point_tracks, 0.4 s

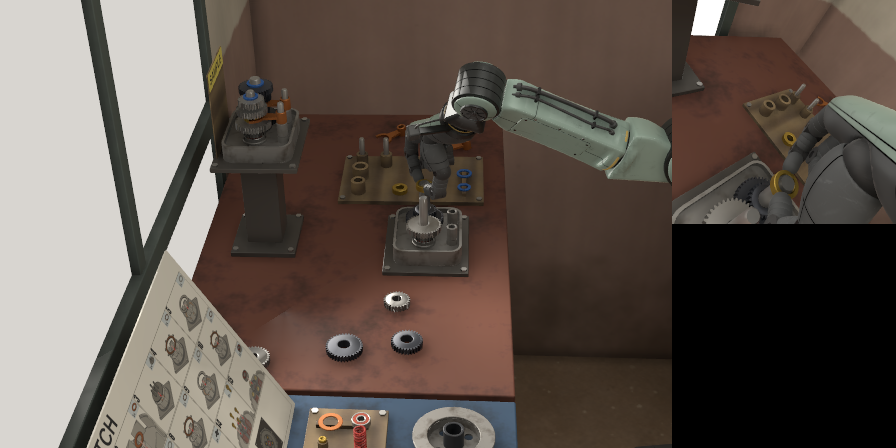R 147 -58 1849, -1 85 53, -33 -51 80, 11, tips 22 34 129, 24 76 130, 8 54 77, -14 50 69. Base. Camera 1079, -5 -83 -55
0: (428.2, 123.0, 1.785)
1: (428.1, 192.6, 1.836)
2: (420.6, 183.5, 1.861)
3: (0.022, 0.034, 0.129)
4: (0.024, 0.076, 0.130)
5: (0.008, 0.054, 0.077)
6: (-0.014, 0.050, 0.069)
base: (0.000, 0.000, 0.000)

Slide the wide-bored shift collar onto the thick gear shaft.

0: (440.6, 131.1, 1.800)
1: (426.4, 199.2, 1.849)
2: (421.7, 193.3, 1.865)
3: (0.023, 0.037, 0.127)
4: (0.024, 0.072, 0.129)
6: (-0.014, 0.051, 0.069)
